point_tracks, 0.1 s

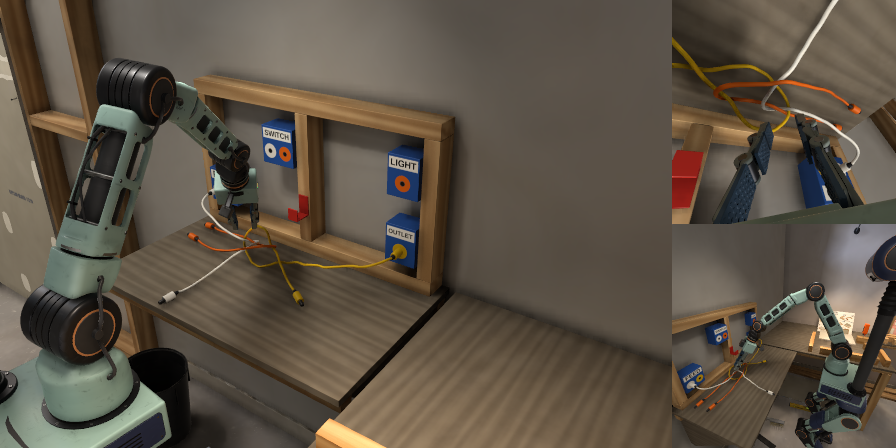R -232 -7 1467, -2 52 85, -100 5 -6, 35. Camera 776, -1 -89 -45
0: (237.5, 193.4, 1.364)
1: (254.2, 219.6, 1.468)
2: (232.3, 220.8, 1.465)

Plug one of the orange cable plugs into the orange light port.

0: (222.9, 191.7, 1.390)
1: (237.7, 216.6, 1.497)
2: (216.1, 218.5, 1.489)
